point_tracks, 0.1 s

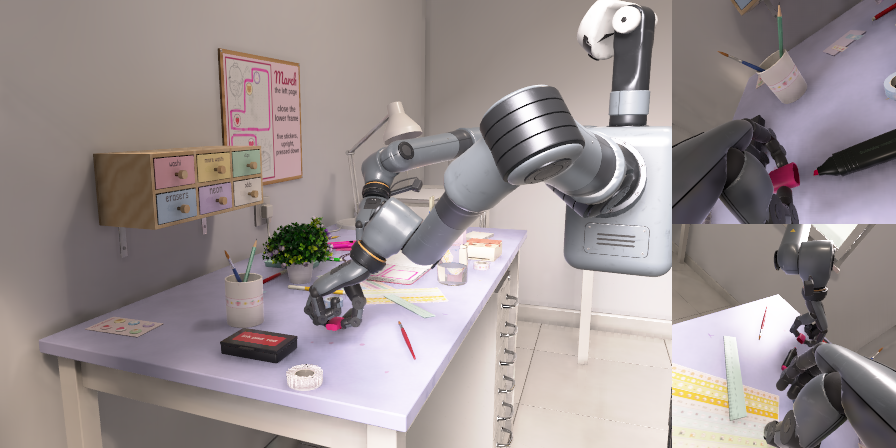R 92 75 1236, 1 99 15, -29 15 -94, 38, tips 17 19 124, 26 74 125, 6 74 125, -13 40 66. L -3 187 1002, 2 98 18, 100 -1 -7, 9, tips 17 -28 107, 25 -62 109, 6 -45 64, -13 -42 57. Base. Camera 376, -2 -98 -17
0: (376.5, 202.7, 1.218)
1: (379.6, 254.4, 1.264)
2: (373.7, 259.7, 1.209)
3: (0.017, 0.019, 0.124)
4: (0.026, 0.074, 0.125)
5: (0.006, 0.074, 0.125)
6: (-0.013, 0.040, 0.066)
10: (332.0, 262.4, 0.980)
11: (341.4, 327.8, 1.001)
12: (325.1, 327.7, 1.003)
13: (0.017, -0.028, 0.107)
14: (0.025, -0.062, 0.109)
15: (0.006, -0.045, 0.064)
16: (-0.013, -0.042, 0.057)
base: (0.000, 0.000, 0.000)

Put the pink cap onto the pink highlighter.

0: (376.4, 202.8, 1.218)
1: (379.5, 254.5, 1.264)
2: (373.6, 259.9, 1.209)
4: (0.026, 0.074, 0.124)
10: (331.9, 268.4, 0.989)
11: (338.7, 333.2, 1.010)
12: (327.6, 333.0, 1.012)
13: (0.018, -0.035, 0.105)
14: (0.024, -0.054, 0.105)
16: (-0.013, -0.041, 0.057)
